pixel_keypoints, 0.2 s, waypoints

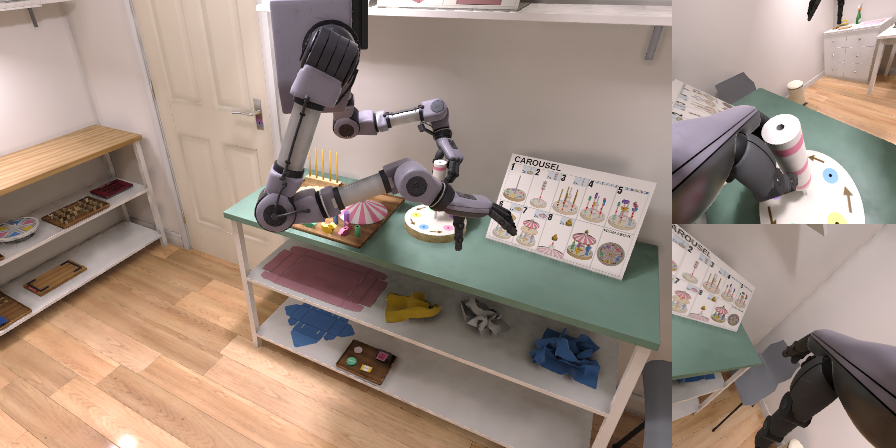R 337 28 1039, 39 84 37, 92 -38 -11, 96, tips 15 -12 123, 26 105 124, 5 106 125, -16 106 122, -40 102 103. L 361 -156 1556, -24 92 32, -59 -40 71, 29, tips 13 -24 124, 23 -71 125, 5 -65 124, -12 -43 56, -28 -40 50. Base. Camera 885, -4 -85 -52

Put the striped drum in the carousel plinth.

R630449500t500500500i500500500m500500500r500500500 L613393509598441505605445512t505482496i499513497m500504499r500500500l500500500 B500500500
